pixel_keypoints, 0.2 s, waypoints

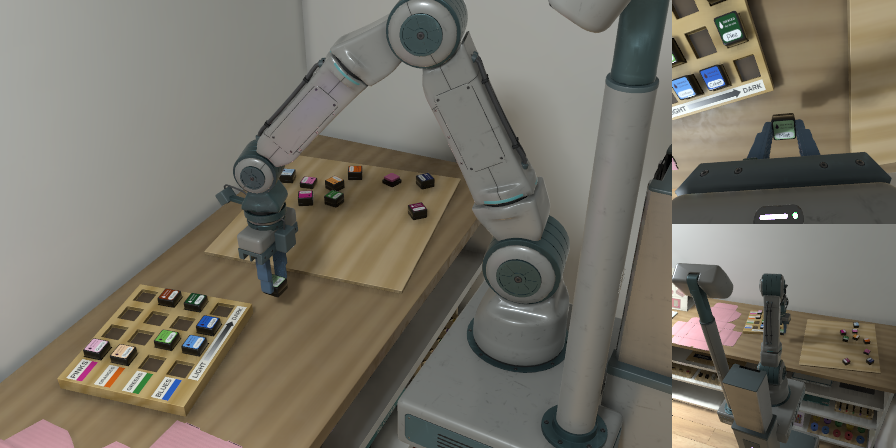R -108 96 1332, 6 84 54, 49 -50 71, 32. Base. Camera 877, -5 -84 -54

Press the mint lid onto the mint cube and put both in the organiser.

R396515476398612480411593475 B500500500
